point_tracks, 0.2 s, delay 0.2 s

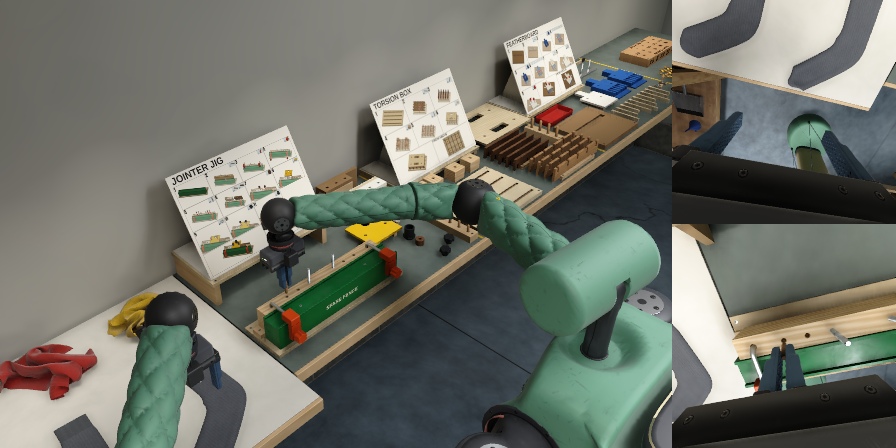R -132 150 1757, 3 82 57, 72 -42 56, 7. L -273 329 1267, 3 82 57, 72 -42 56, 110. Base. Camera 1264, -3 -82 -58
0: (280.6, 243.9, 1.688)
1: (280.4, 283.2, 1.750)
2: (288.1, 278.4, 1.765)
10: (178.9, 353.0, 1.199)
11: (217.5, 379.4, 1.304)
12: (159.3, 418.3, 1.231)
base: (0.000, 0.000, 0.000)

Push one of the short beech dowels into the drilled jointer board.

0: (281.2, 247.6, 1.695)
1: (281.7, 285.9, 1.759)
2: (287.5, 282.3, 1.770)
10: (179.1, 352.9, 1.198)
11: (217.7, 379.3, 1.304)
12: (159.5, 418.2, 1.231)
